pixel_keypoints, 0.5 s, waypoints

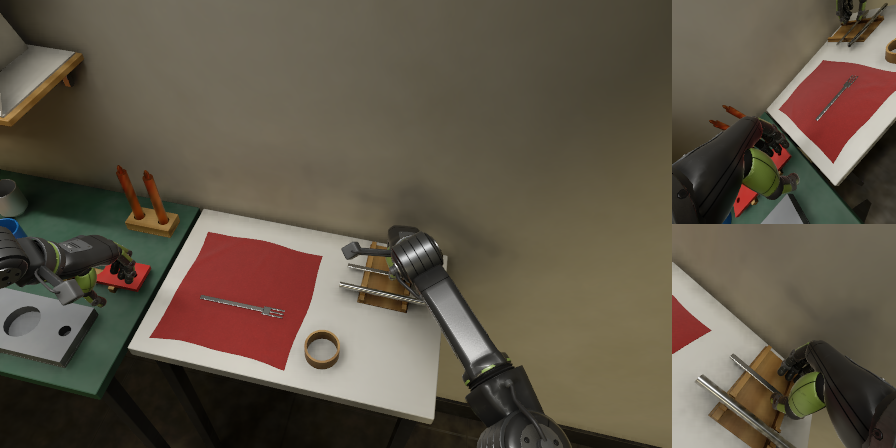R 114 82 946, -3 59 81, 10 -80 59, 27, tips 15 26 125, 21 67 125, 4 68 125, -12 68 122, -28 71 110. L -377 109 803, -3 66 75, -48 65 -59, 40, tips 15 -20 124, 21 -74 126, 4 -75 125, -12 -75 122, -28 -77 109. Base. Camera 1666, 3 -65 -76

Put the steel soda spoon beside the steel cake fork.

R562522523554588519554555522t500500499i500500500m500500500r500500500l500500500 L253528500263616498292573502t500500500i500500499m500499499r500500500l500500500 B500500500
